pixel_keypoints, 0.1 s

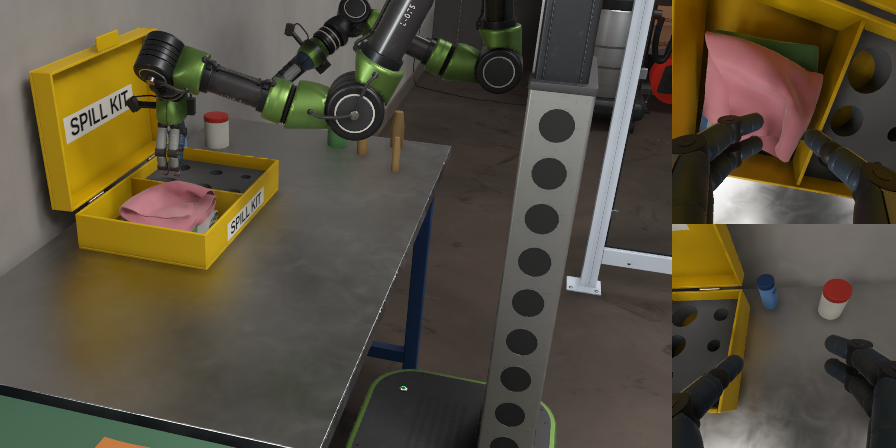R -137 -311 1832, -72 55 42, 19 -42 89, 72, tips 0 -45 146, 12 44 147, -12 44 147. L -310 -119 1552, -7 88 48, 8 -47 88, 36, tips 0 27 146, 12 -26 147, -12 -26 146. Base. Camera 713, 4 -90 -43

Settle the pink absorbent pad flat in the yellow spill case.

R476244500434304498444285502t500500500i500500500m500500500 L339311493341390494338407498t500501500i500500500m500500500 B500500500
